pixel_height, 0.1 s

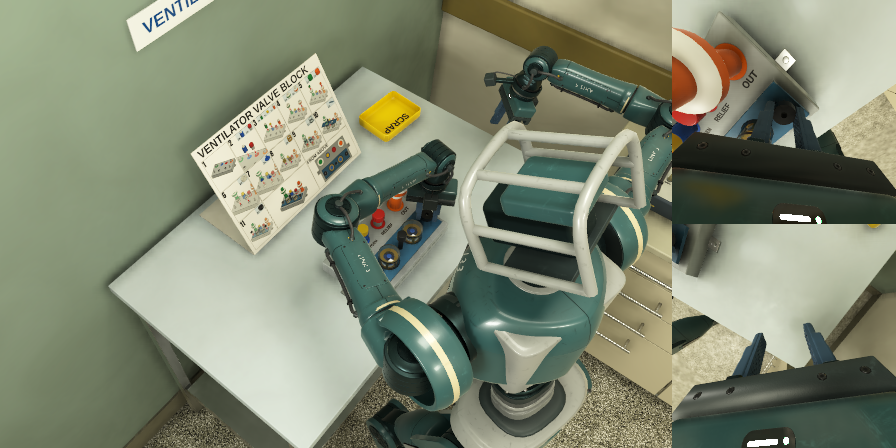R 396 1147 1093, -25 97 -2, -10 0 99, 53. L 212 1235 896, 0 100 0, 99 0 -15, 27. Base. Camera 1299, 0 82 58, 100 1 0

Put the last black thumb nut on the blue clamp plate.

R498128151 L426214061500553501510 B500500500
